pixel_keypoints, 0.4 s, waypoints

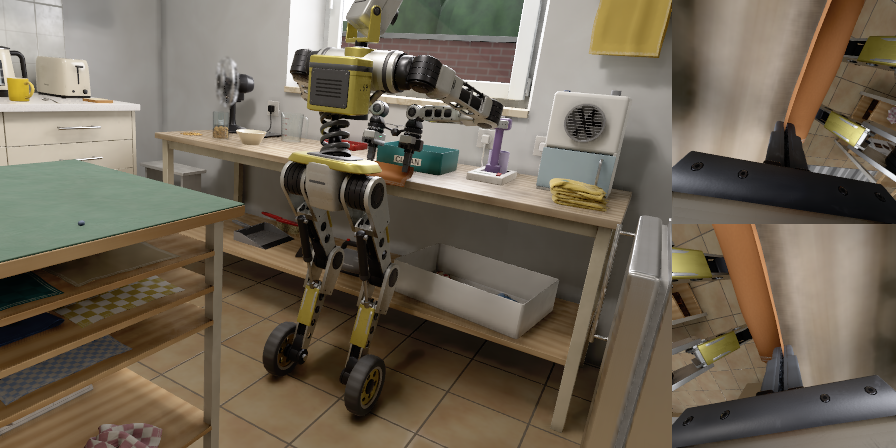R 261 -205 1891, -18 98 13, 51 -2 86, 2. L 132 -239 1968, -17 98 13, -45 3 -89, 2. Base. Camera 1121, 8 -96 -28

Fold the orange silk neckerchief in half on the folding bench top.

R578374519571419518572419513 L543366518534409512538411518
